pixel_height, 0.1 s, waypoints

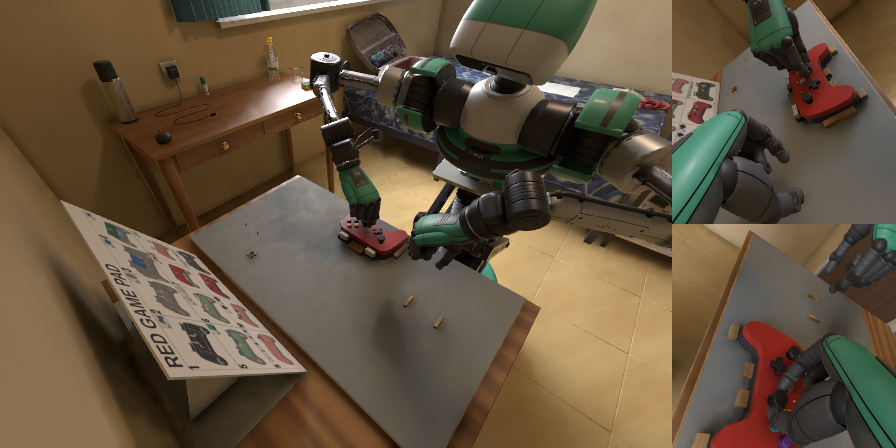R 65 497 571, 0 100 0, 51 0 -86, 8, tips 14 32 124, 15 65 125, 7 45 63, -10 43 55, -22 42 51. L 175 447 394, 0 100 0, 83 0 -56, 17, tips 15 -25 124, 16 -70 125, 6 -44 74, -10 -41 66, -21 -40 60. Base. Camera 564, -1 67 74, 100 2 0

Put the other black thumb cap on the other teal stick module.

R364218067500500500501t500500500i500499500m500500500r500500500l501499500 L428257117500500500501t500500500i500500500m500500499l500500500 B499501500
